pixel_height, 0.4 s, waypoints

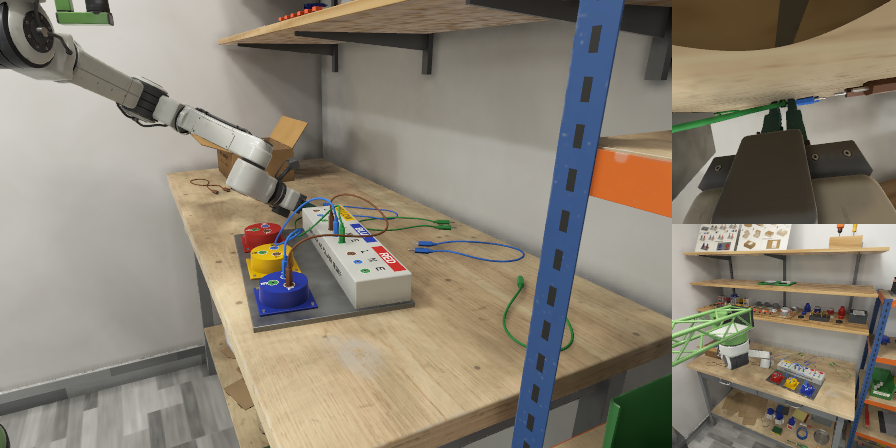R -64 369 1151, 68 53 52, -61 0 79, 12. Base. Camera 387, 0 33 94, 100 1 0

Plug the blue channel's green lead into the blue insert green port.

R313207027499500501488 B500500500
